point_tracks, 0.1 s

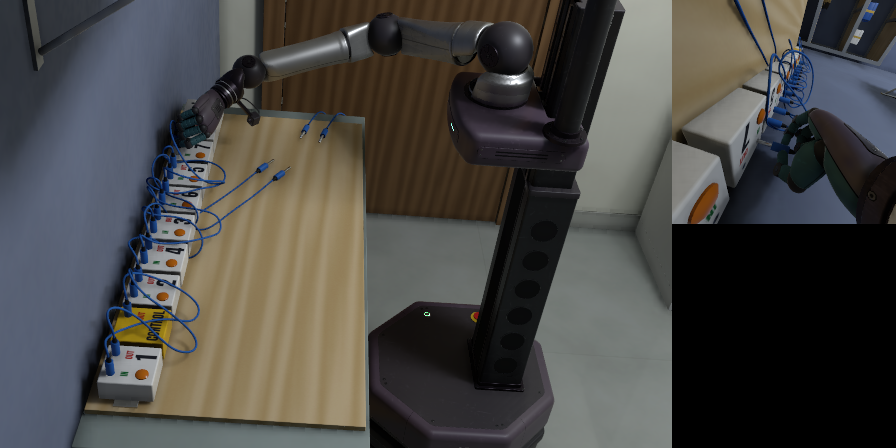R -361 -188 1846, -91 40 8, 19 58 -79, 2, tips 18 34 107, 20 57 108, 6 44 66, -10 42 58, -22 41 53. Base. Camera 1111, 7 -79 -61
0: (220.6, 115.2, 1.837)
1: (171.5, 135.3, 1.855)
2: (171.8, 140.1, 1.837)
3: (0.018, 0.034, 0.107)
4: (0.020, 0.057, 0.108)
5: (0.006, 0.044, 0.066)
6: (-0.010, 0.042, 0.058)
7: (-0.022, 0.041, 0.053)
base: (0.000, 0.000, 0.000)

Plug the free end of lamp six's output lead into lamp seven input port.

0: (220.5, 115.8, 1.837)
1: (171.4, 136.0, 1.855)
2: (171.7, 140.5, 1.839)
3: (0.019, 0.048, 0.099)
4: (0.021, 0.044, 0.100)
5: (0.006, 0.045, 0.064)
6: (-0.010, 0.043, 0.056)
7: (-0.022, 0.042, 0.052)
